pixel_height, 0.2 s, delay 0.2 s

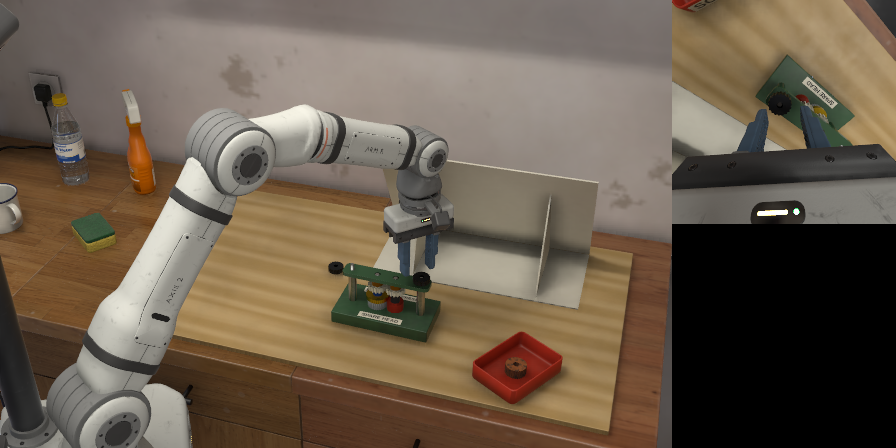R 119 934 1285, 0 100 0, -92 0 -40, 38. Base. Camera 1077, -1 55 83, 100 2 0

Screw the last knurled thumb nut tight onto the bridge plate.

R380244151500467500505 B500500500
